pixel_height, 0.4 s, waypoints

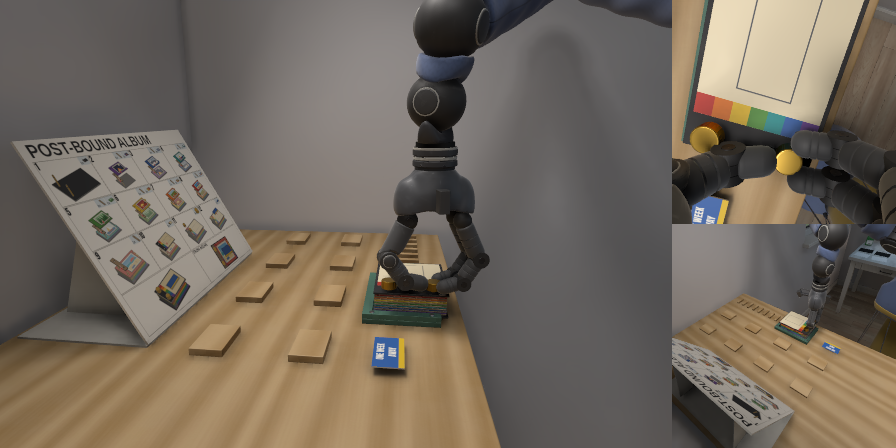R 136 249 625, 1 100 -1, 100 -1 9, 8, tips 0 -16 158, 15 15 159, -15 14 159. Base. Camera 295, 0 23 97, 100 1 0

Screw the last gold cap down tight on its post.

R431289045501588500492t500510495i500491496m500492496 B500500500
